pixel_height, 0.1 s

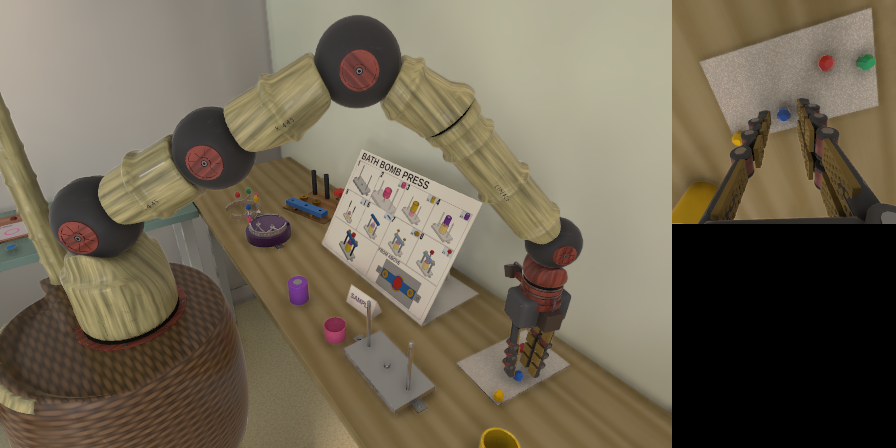R 334 643 558, 0 100 0, 97 0 23, 31. Base. Camera 687, -2 50 87, 100 3 0

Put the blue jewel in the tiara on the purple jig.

R518367032500500500469 B500500500
